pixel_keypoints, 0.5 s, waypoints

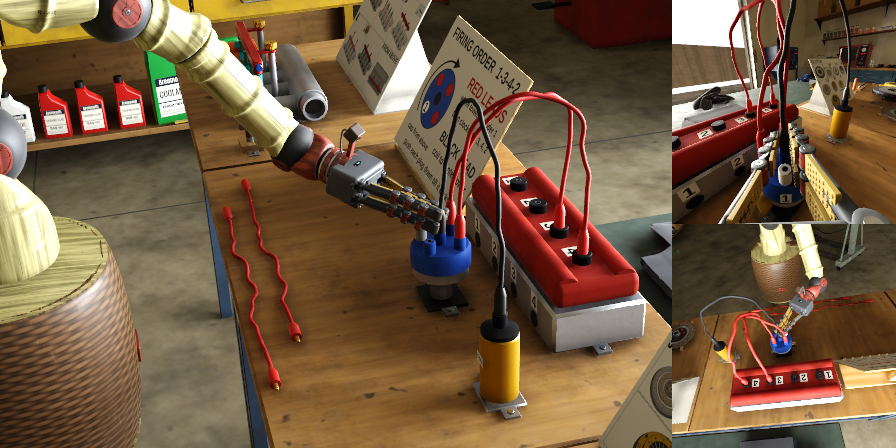R 156 -15 1721, 83 42 -38, -54 41 -73, 15. Camera 951, -6 -88 -47

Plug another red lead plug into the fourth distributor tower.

R533440500602475503588494497
